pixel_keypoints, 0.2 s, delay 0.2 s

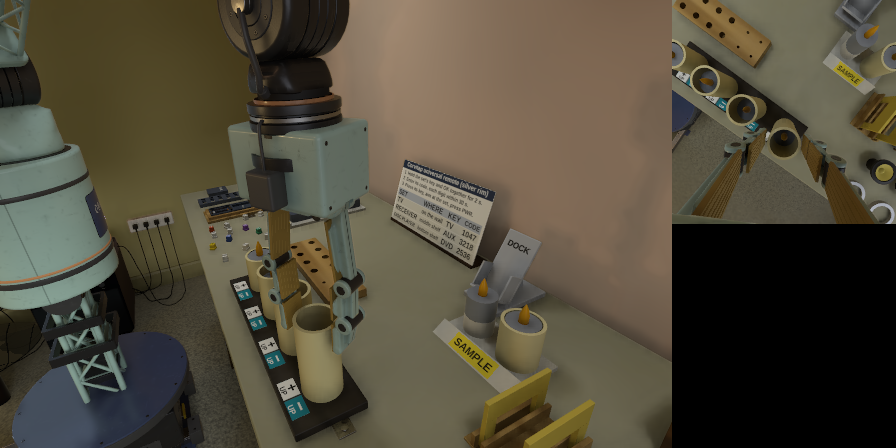R -25 118 466, 6 90 42, 81 21 -55, 70. Base. Camera 430, -6 -91 -42

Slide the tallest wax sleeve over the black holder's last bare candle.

R470495486450608491509646484 B500500500
